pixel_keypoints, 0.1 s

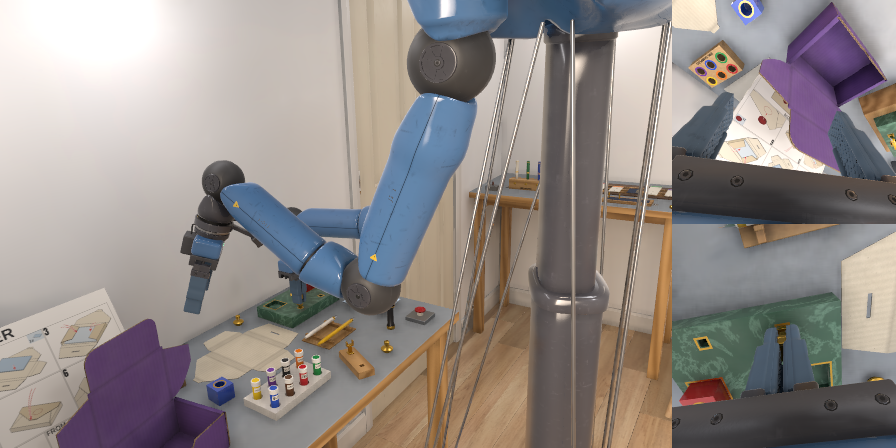R -102 205 1500, 7 95 29, -61 27 -74, 8. L -260 132 1013, -27 93 26, 9 29 -95, 94. Base. Camera 697, -7 -95 -30

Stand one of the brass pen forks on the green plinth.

R459552501465610499460614504 L375515500 B500500500
